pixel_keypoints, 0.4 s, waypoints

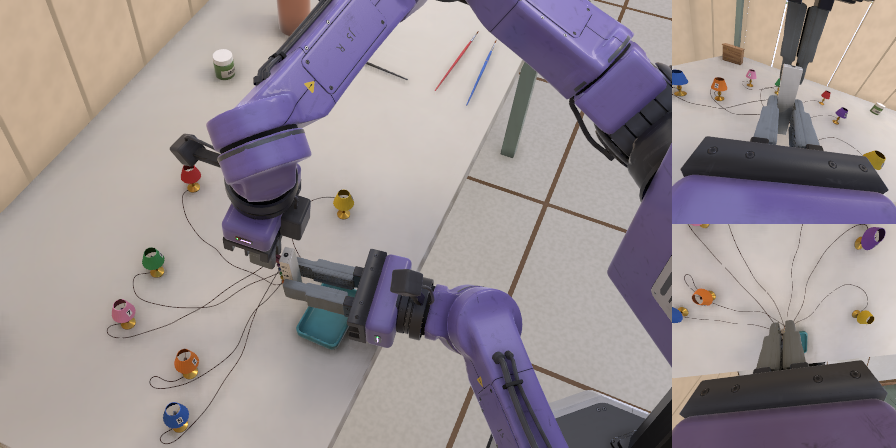R -79 31 816, -6 50 86, 32 -81 49, 7. L -43 63 842, -95 -21 21, 29 -82 49, 19. Camera 774, -1 -61 -79

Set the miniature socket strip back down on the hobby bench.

R433457497432553499438532495 L561617500464569495459591506
